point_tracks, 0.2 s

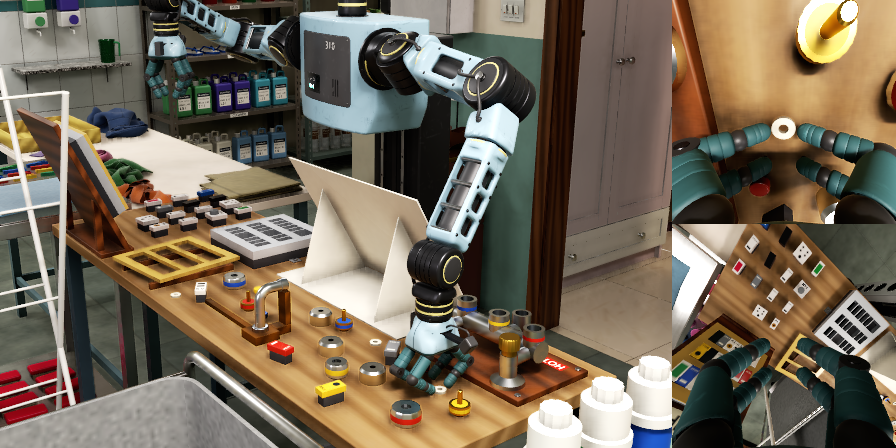R -398 -318 2071, 1 95 31, 97 7 -25, 27, tips 19 -22 131, 19 22 131, -19 22 131, -19 -22 131. L 156 272 1406, 1 95 31, -81 18 -56, 22, tips 19 19 109, 19 -19 109, -19 -19 109, -19 20 109. Base. Camera 684, -1 -95 -31
0: (165.9, 40.0, 2.034)
1: (160.5, 90.5, 2.077)
2: (178.6, 91.0, 2.065)
3: (0.019, -0.022, 0.131)
4: (0.019, 0.022, 0.131)
5: (-0.019, 0.022, 0.131)
6: (-0.019, -0.022, 0.131)
10: (432.6, 322.5, 1.370)
11: (420.8, 393.6, 1.395)
12: (440.0, 386.1, 1.418)
13: (0.019, 0.019, 0.109)
14: (0.019, -0.019, 0.109)
15: (-0.019, -0.019, 0.109)
16: (-0.019, 0.020, 0.109)
base: (0.000, 0.000, 0.000)

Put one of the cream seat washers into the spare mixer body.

0: (165.9, 39.9, 2.034)
1: (160.6, 90.4, 2.077)
2: (178.6, 91.0, 2.065)
10: (432.7, 322.6, 1.370)
11: (423.0, 392.9, 1.397)
12: (438.1, 387.0, 1.416)
13: (0.019, 0.014, 0.109)
14: (0.019, -0.014, 0.109)
15: (-0.019, -0.014, 0.109)
16: (-0.019, 0.016, 0.109)
